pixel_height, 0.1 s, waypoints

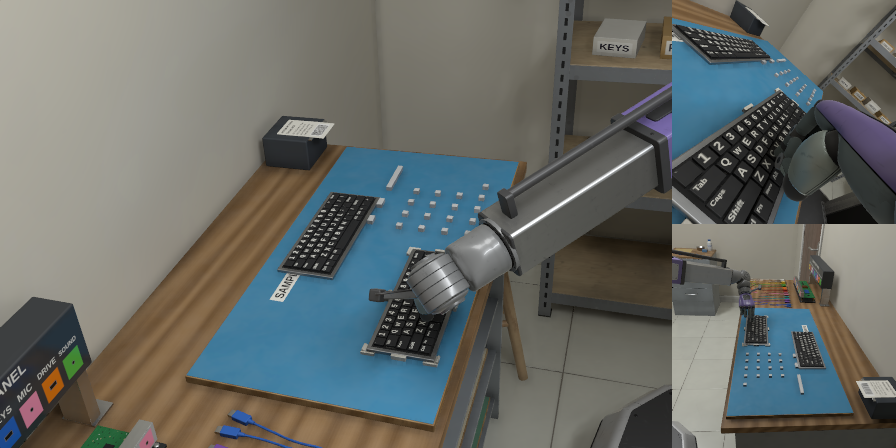R 84 831 1020, -2 98 22, 16 -21 96, 0, tips 22 45 80, 18 50 119, 6 36 87, -8 31 78, -19 32 71. Base. Camera 872, -4 54 84, 100 8 0

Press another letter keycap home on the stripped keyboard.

R430318024499501500500t501502500i500500500m500500500r500500500l500500500 B500500500
